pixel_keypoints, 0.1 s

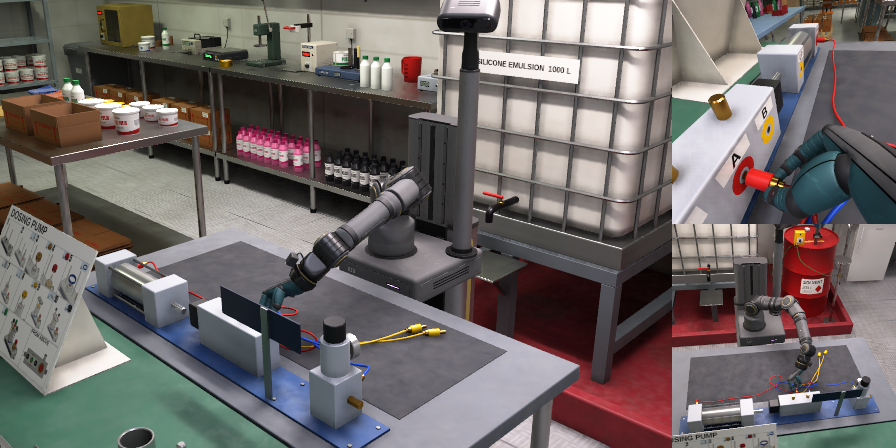R -159 214 1623, -38 86 -34, -65 1 76, 1, tips 13 30 104, 13 50 105, 6 38 53. Base. Camera 1696, -2 -94 -34

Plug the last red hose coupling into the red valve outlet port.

R445574495425647496422646493t504530484i506470483m500500499 B500500500
